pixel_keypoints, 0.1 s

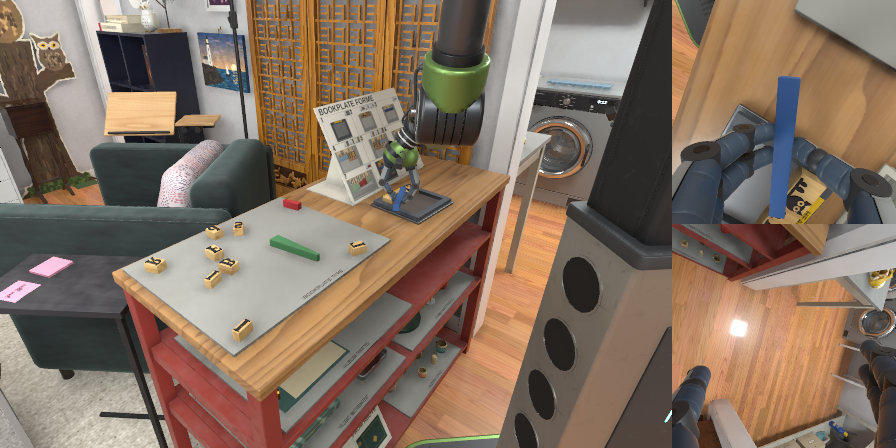R 689 -182 961, 15 40 91, 18 -91 37, 126, tips 0 -75 146, 12 74 147, -12 74 147. L 171 -74 1085, 3 90 42, -96 -10 28, 10, tips 0 14 144, 12 -14 146, -12 -14 146. Base. Camera 527, 0 -88 -48

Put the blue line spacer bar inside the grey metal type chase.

R812338500786425500781349500i500500500m500500500 L580385538574447536581448534t500484493i500515494m500515494
